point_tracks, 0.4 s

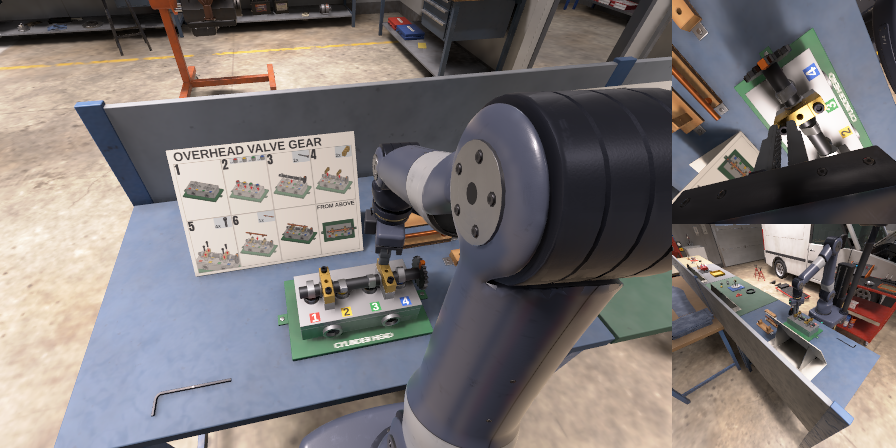R 98 64 668, 0 69 73, -10 72 -68, 11. Base. Head -11 46. Camera 666, 0 -70 -72
0: (390.0, 212.6, 0.581)
1: (383.1, 248.7, 0.678)
2: (383.0, 260.5, 0.657)
base: (0.000, 0.000, 0.000)
head: (-0.200, 0.801)

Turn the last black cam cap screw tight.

0: (389.8, 212.7, 0.580)
1: (388.5, 247.6, 0.679)
2: (377.1, 262.0, 0.654)
